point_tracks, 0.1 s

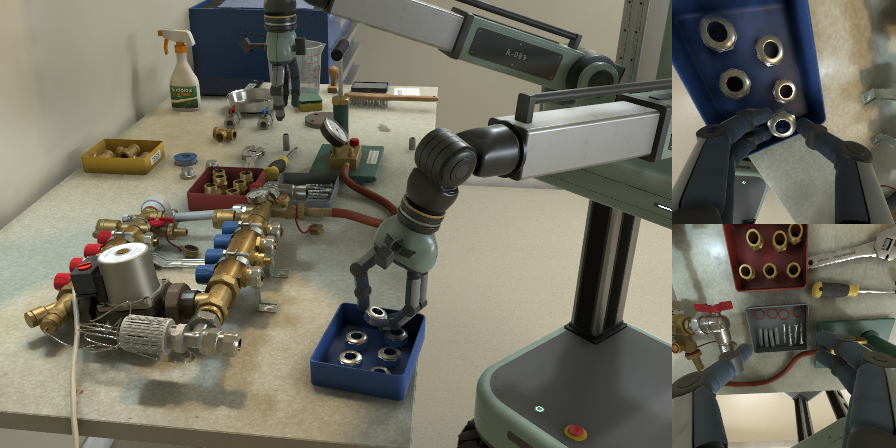R -100 -230 1430, 2 90 43, 14 -43 89, 70, tips 0 -44 144, 12 43 145, -12 43 145. L 58 121 1030, -33 83 45, -78 -51 37, 25, tips 0 22 145, 12 -21 146, -12 -20 146. Camera 1361, -1 -90 -43
0: (280.7, 43.2, 1.378)
1: (278.9, 111.9, 1.390)
2: (288.5, 98.6, 1.470)
3: (0.000, -0.044, 0.144)
4: (0.012, 0.043, 0.145)
5: (-0.012, 0.043, 0.145)
10: (407.9, 238.7, 0.977)
11: (363.5, 300.3, 1.038)
12: (389.0, 317.9, 1.021)
13: (0.000, 0.022, 0.145)
14: (0.012, -0.021, 0.146)
15: (-0.012, -0.020, 0.146)

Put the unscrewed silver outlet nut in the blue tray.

0: (280.6, 43.2, 1.378)
1: (278.9, 112.0, 1.391)
2: (288.4, 98.7, 1.470)
5: (-0.012, 0.042, 0.145)
10: (407.9, 238.5, 0.976)
11: (363.1, 299.9, 1.038)
12: (389.4, 318.0, 1.021)
13: (0.000, 0.023, 0.145)
14: (0.012, -0.022, 0.146)
15: (-0.012, -0.021, 0.147)
